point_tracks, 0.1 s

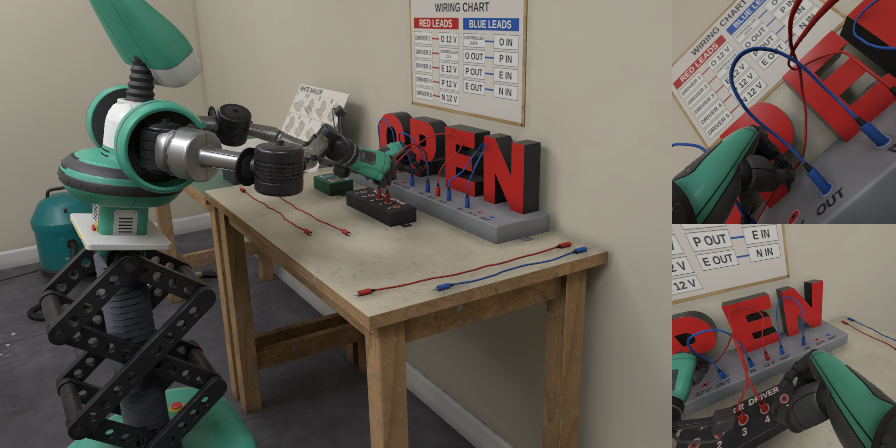R 118 -119 1804, 22 45 87, 97 2 -25, 11, tips 15 28 124, 15 66 125, 7 43 74, -10 40 66, -22 40 59. L 230 -159 2038, 74 45 50, -57 82 10, 0, tips 15 -41 126, 17 -54 126, 7 -44 66, -10 -40 59, -21 -40 54. Base. Camera 578, -6 -95 -31
0: (373.0, 151.2, 1.700)
1: (375.0, 176.5, 1.808)
2: (387.1, 176.6, 1.800)
3: (0.015, 0.028, 0.124)
4: (0.015, 0.066, 0.125)
5: (0.007, 0.043, 0.074)
6: (-0.010, 0.040, 0.066)
7: (-0.022, 0.040, 0.059)
10: (385.6, 146.8, 1.978)
11: (412.8, 170.7, 2.039)
12: (416.9, 165.0, 2.037)
13: (0.015, -0.041, 0.126)
14: (0.017, -0.054, 0.126)
15: (0.007, -0.044, 0.066)
16: (-0.010, -0.040, 0.059)
17: (-0.021, -0.040, 0.054)
base: (0.000, 0.000, 0.000)

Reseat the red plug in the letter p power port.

0: (373.0, 151.2, 1.700)
1: (375.0, 176.5, 1.808)
2: (387.2, 176.6, 1.800)
4: (0.015, 0.066, 0.126)
7: (-0.021, 0.040, 0.059)
10: (384.4, 144.9, 1.974)
11: (411.5, 169.1, 2.035)
12: (415.5, 163.4, 2.033)
13: (0.017, -0.058, 0.120)
14: (0.019, -0.037, 0.120)
15: (0.007, -0.044, 0.063)
16: (-0.010, -0.041, 0.058)
17: (-0.021, -0.041, 0.052)
